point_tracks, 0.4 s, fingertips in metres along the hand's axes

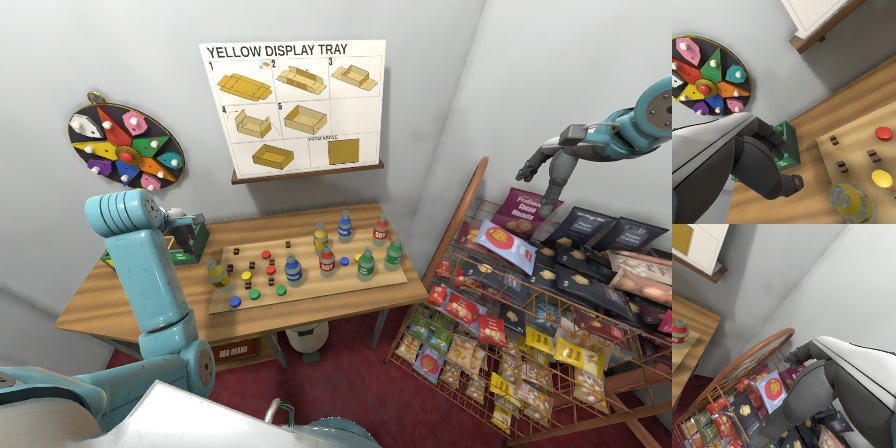R 382 -63 433, 0 72 70, 26 -67 69, 96, tips 15 -12 123, 21 106 124, 4 106 125. L -363 49 559, 0 70 71, 46 63 -62, 35, tips 15 -22 124, 21 -72 126, 4 -72 125. Base. Camera 595, 0 -72 -70
0: (579.9, 127.7, 0.350)
1: (544.1, 209.5, 0.393)
2: (523.1, 174.9, 0.473)
3 thumb: (0.015, -0.012, 0.123)
4 index: (0.021, 0.106, 0.124)
5 middle: (0.004, 0.106, 0.125)
10: (163.5, 206.3, 0.474)
11: (190.4, 250.4, 0.542)
12: (189.0, 235.1, 0.577)
13 thumb: (0.015, -0.022, 0.124)
14 index: (0.021, -0.072, 0.126)
15 middle: (0.004, -0.072, 0.125)
base: (0.000, 0.000, 0.000)

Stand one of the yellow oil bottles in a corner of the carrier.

0: (579.8, 127.6, 0.349)
1: (544.1, 209.4, 0.393)
2: (523.1, 174.8, 0.473)
10: (169.3, 211.9, 0.465)
11: (192.2, 256.9, 0.531)
12: (198.0, 239.4, 0.570)
13 thumb: (0.015, -0.021, 0.124)
